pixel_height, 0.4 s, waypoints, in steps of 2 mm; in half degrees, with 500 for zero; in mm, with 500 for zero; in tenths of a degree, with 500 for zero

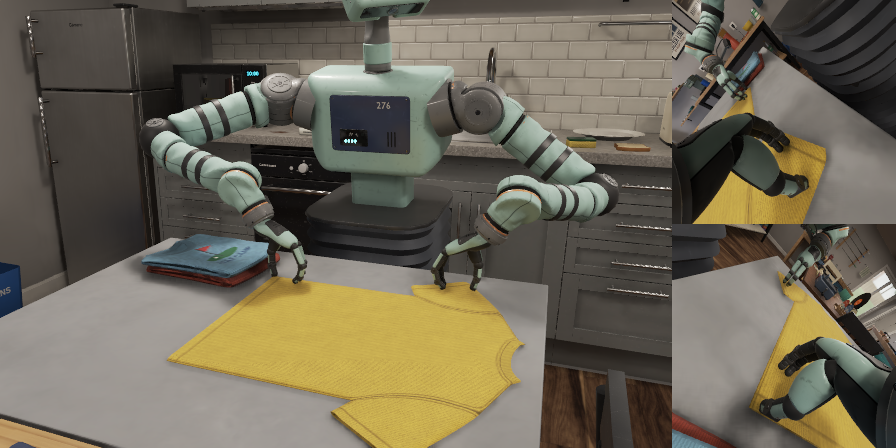R -101 424 1081, 0 100 0, 86 0 -51, 44, tips 13 11 104, 18 68 105, 4 68 105. L 236 426 1034, 0 100 0, 96 0 -26, 44, tips 12 -11 104, 18 -68 105, 4 -68 105. Base. Camera 1242, 0 28 96, 100 0 0

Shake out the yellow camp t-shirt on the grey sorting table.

R285273408500500500501t500499500i500500500m500500500 L457285406500500500501t500500500i500500500m500500500 B500500500
